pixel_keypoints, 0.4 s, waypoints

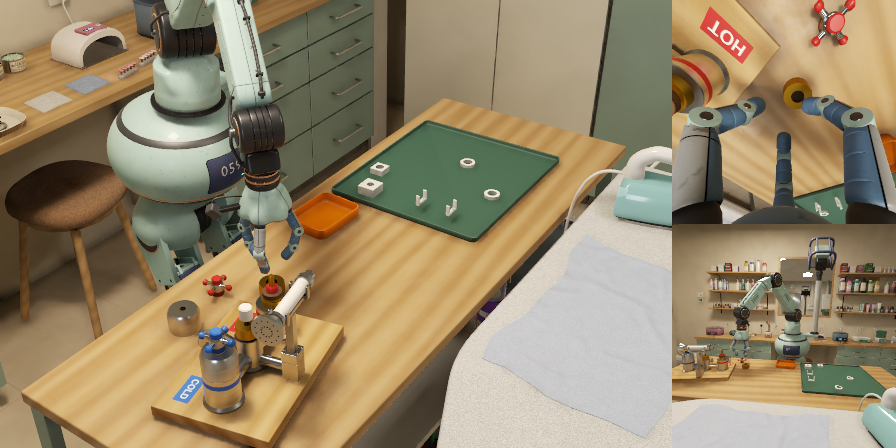R -119 57 1580, 3 84 54, 16 -53 83, 45, tips 0 -31 146, 26 15 146, -26 15 146. Base. Camera 996, -2 -84 -54

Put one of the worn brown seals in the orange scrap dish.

R428451420421557427444531420t500501501i500500500m501500500 B500500500
